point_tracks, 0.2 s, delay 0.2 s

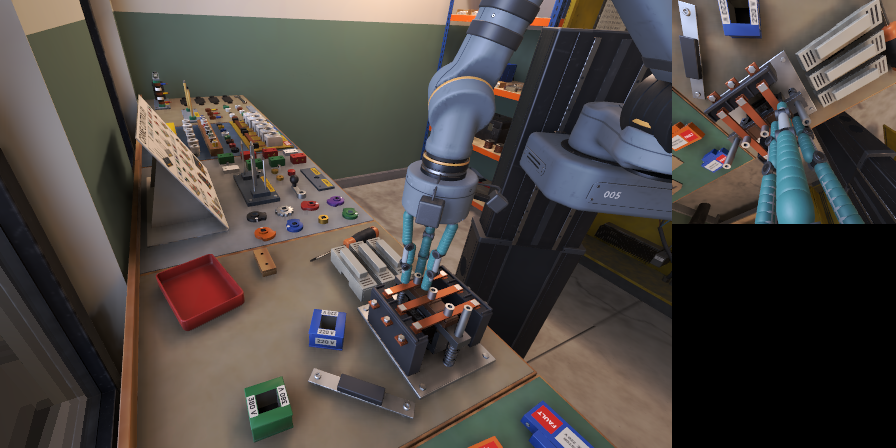R 144 91 582, -5 84 54, -59 -46 67, 26. Base. Camera 1345, 4 -84 -54
0: (430.7, 216.6, 0.517)
1: (426.9, 282.0, 0.566)
2: (407.2, 267.2, 0.597)
base: (0.000, 0.000, 0.000)

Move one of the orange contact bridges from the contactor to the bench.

0: (431.1, 216.6, 0.517)
1: (421.2, 277.7, 0.575)
2: (412.6, 271.2, 0.588)
